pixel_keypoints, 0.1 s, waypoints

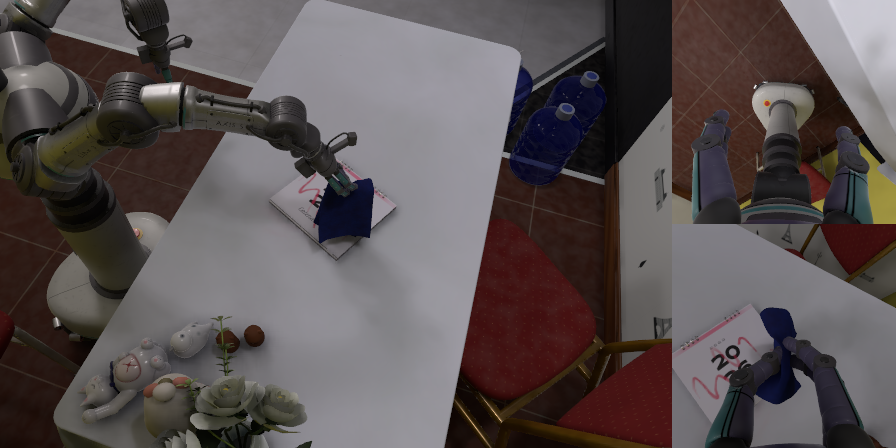R 22 -67 881, 56 48 68, 19 72 -67, 0, tips 0 -3 96, 8 5 99, -8 7 95. L -354 -296 1079, -5 54 84, 45 76 -47, 83, tips 0 50 96, 8 -49 97, -8 -49 97. Camera 868, 5 -54 -84

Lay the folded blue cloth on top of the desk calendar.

R474369539513422536516433537t500530472i500471478m500480488 L319217501
